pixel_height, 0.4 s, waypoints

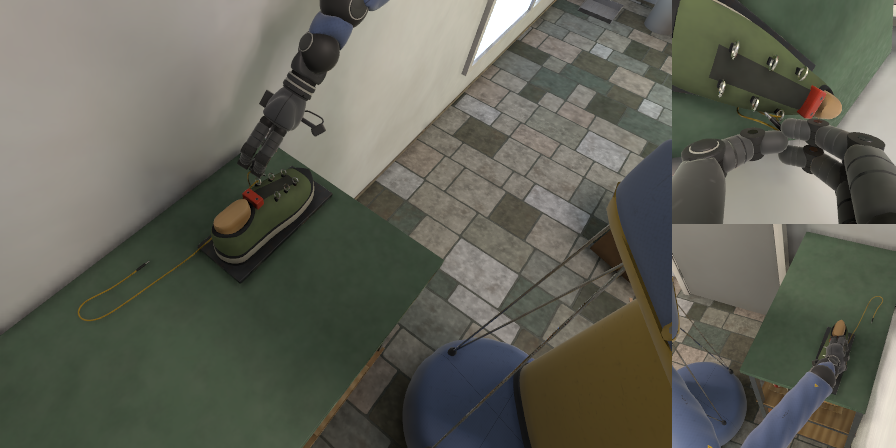R -137 660 548, -49 70 -52, -10 -64 -76, 0, tips 0 -7 159, 15 6 161, -15 5 159. Base. Camera 792, 4 84 54, 100 -5 0

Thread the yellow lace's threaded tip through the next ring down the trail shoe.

R252169132499500500500t500503499i500497498m500499500 B500500500
